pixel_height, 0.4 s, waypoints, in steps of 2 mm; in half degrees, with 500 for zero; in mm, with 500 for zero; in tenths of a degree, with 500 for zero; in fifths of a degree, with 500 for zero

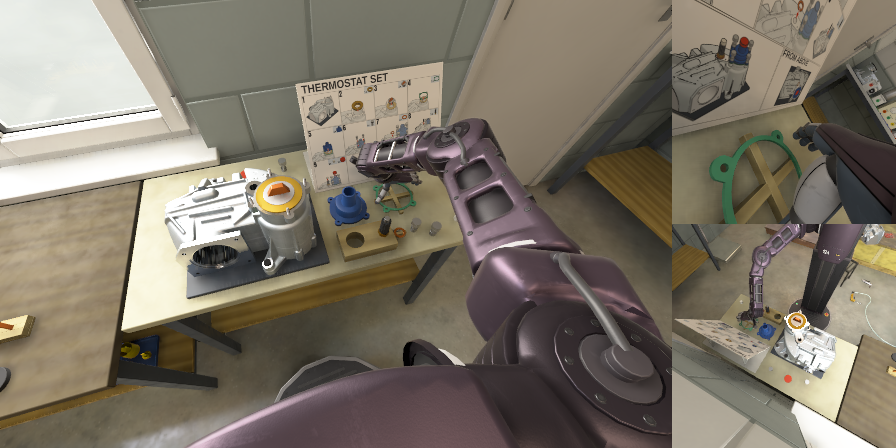R 174 617 517, 12 98 -13, 81 -2 59, 81, tips 13 -28 93, 18 107 93, 4 106 94, -11 107 91, -25 103 73. Base. Head -20 57. Camera 1347, 0 84 55, 100 0 0

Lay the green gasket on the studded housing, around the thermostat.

R393195358501499500500t500500499i499499500m500500500r500500500l500500500 B500500500
